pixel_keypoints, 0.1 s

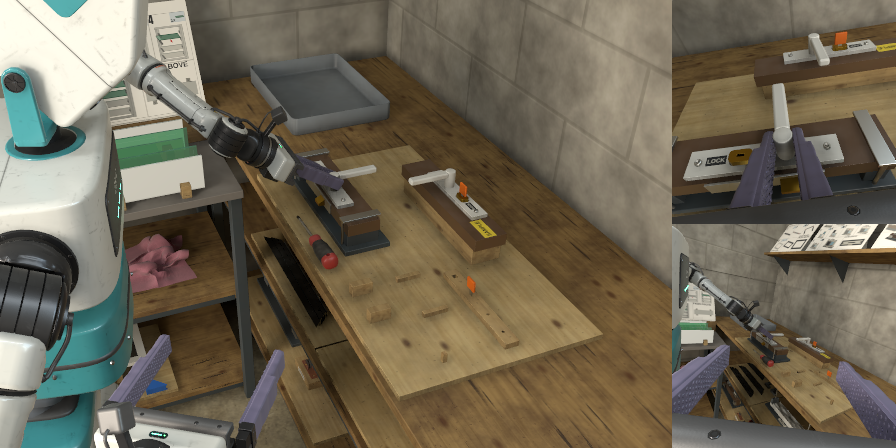R -134 152 890, 24 -48 84, 97 9 -22, 128. L -6 -92 1620, 77 28 58, 39 52 -76, 21. Base. Camera 933, 0 -83 -56

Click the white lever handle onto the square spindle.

R342804502326681502446708502 L451412505498445510494439500 B500500500
